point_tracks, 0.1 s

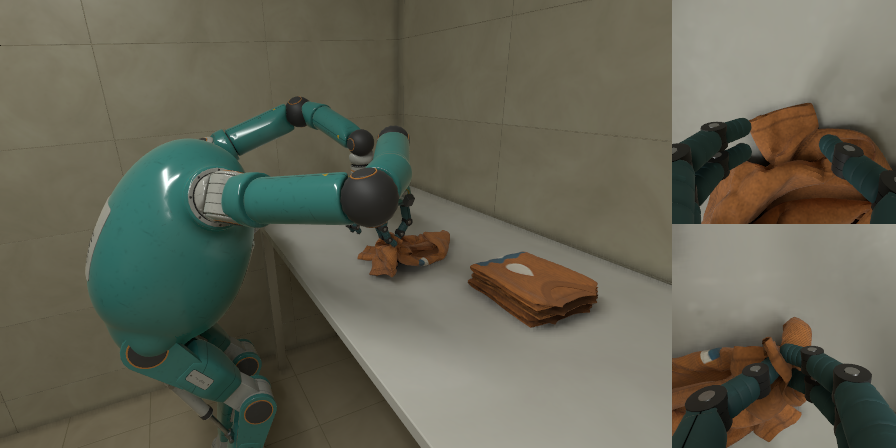R 140 35 962, 5 94 34, -91 18 -36, 0, tips 0 -9 147, 12 4 148, -12 7 147. L 79 0 1140, 5 93 36, 66 -30 68, 55, tips 0 38 146, 12 -35 147, -12 -35 147. Base. Camera 490, -5 -94 -34
0: (392.2, 190.0, 0.921)
1: (395.7, 236.6, 0.965)
2: (388.6, 238.2, 0.958)
3: (0.000, -0.009, 0.147)
4: (0.012, 0.004, 0.148)
5: (-0.012, 0.007, 0.147)
10: (361.0, 183.1, 1.097)
11: (370.0, 219.3, 1.166)
12: (354.0, 227.1, 1.114)
13: (0.000, 0.038, 0.146)
14: (0.012, -0.035, 0.147)
15: (-0.012, -0.035, 0.147)
base: (0.000, 0.000, 0.000)

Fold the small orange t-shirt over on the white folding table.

3: (0.000, 0.020, 0.130)
4: (0.012, -0.018, 0.135)
5: (-0.012, -0.015, 0.136)
10: (362.4, 186.9, 1.088)
11: (370.0, 223.3, 1.157)
12: (356.7, 231.1, 1.106)
13: (0.000, 0.034, 0.145)
14: (0.012, -0.032, 0.146)
15: (-0.012, -0.032, 0.146)
